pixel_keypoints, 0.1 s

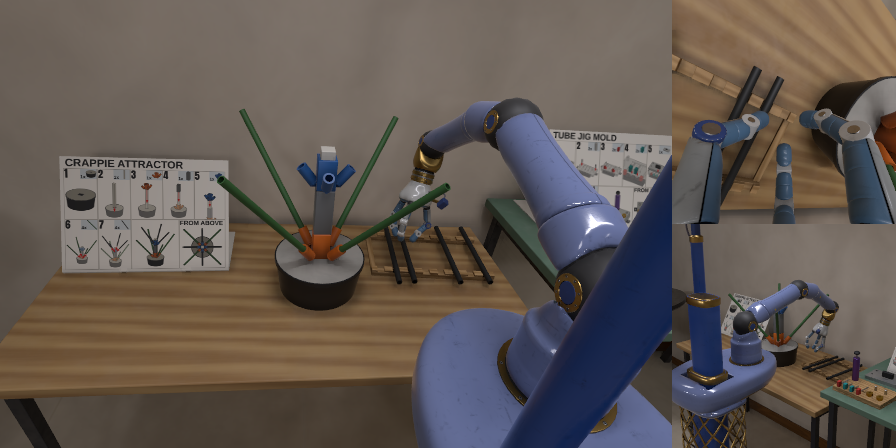R 185 30 1050, -27 95 18, -96 -24 -17, 39, tips 0 -27 146, 24 14 147, -24 14 146. Base. Camera 704, 8 -84 -53

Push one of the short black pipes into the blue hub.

R570455524572515547549511549i501500500m500500500 B500500500
